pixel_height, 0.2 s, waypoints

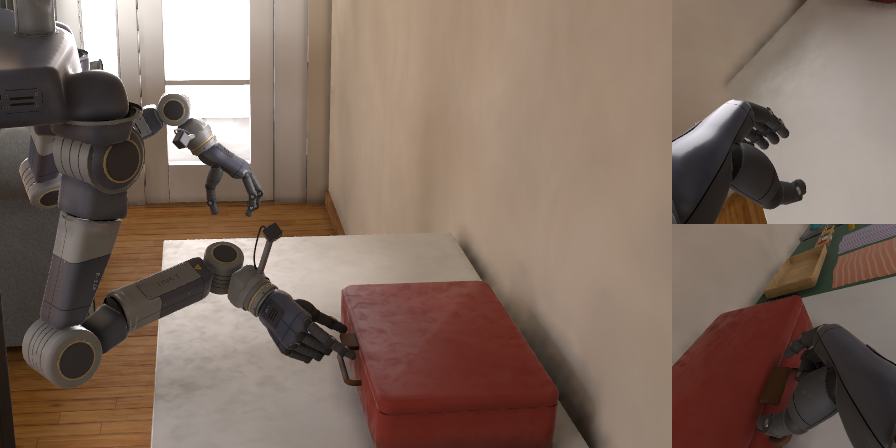R 28 767 1519, 87 48 11, 13 -1 -99, 53, tips 15 0 124, 15 93 125, 6 43 74, -10 40 66, -21 39 60. L -198 736 2041, 0 100 0, -100 0 2, 55, tips 15 -12 124, 21 -82 125, 4 -82 125, -13 -82 121, -28 -85 109. Base. Camera 858, 1 35 94, 100 -2 0

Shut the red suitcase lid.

R339338093500500500503t500498500i500502500m500500500r500500500l500500500 L231208123500500500506t500503500i500497500m500497500r500497500l500497500 B500500500
